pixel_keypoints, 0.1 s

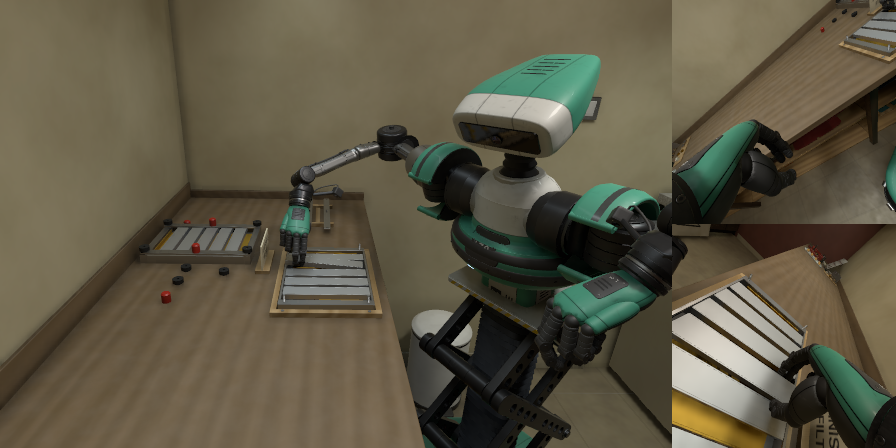R -99 91 1175, -10 93 36, -2 36 -93, 35, tips 15 22 124, 23 71 126, 7 72 125, -10 40 66, -21 39 60. L 312 179 582, -2 92 38, 100 0 5, 16, tips 15 -31 125, 23 -61 126, 7 -62 126, -10 -40 66, -21 -39 59. Base. Camera 573, 3 -93 -38

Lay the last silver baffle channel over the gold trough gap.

R466487500464544494462553506t500504499i500496499m500498500r500500500l500500499 L749580500741695500713696500t500500500m500500500r500500500l500500499 B500500500
